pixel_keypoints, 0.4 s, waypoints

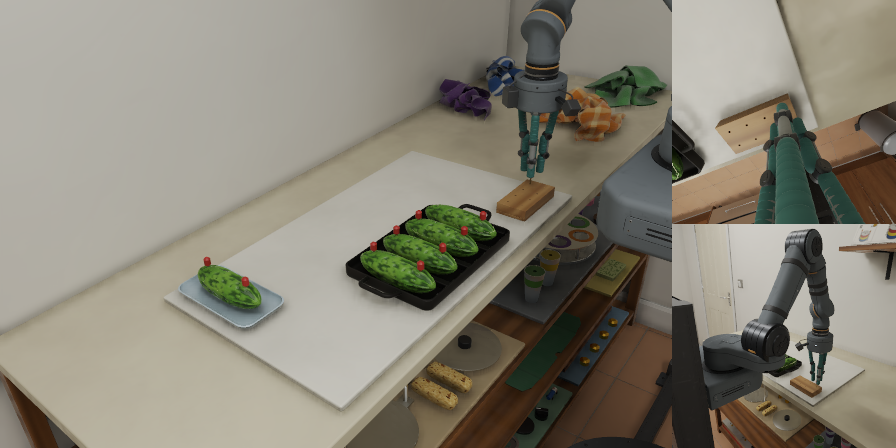R 414 -119 1330, 7 86 51, 36 -50 79, 21. Base. Camera 671, -6 -86 -51

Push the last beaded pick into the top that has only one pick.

R699340503692426503694413503 B500501500
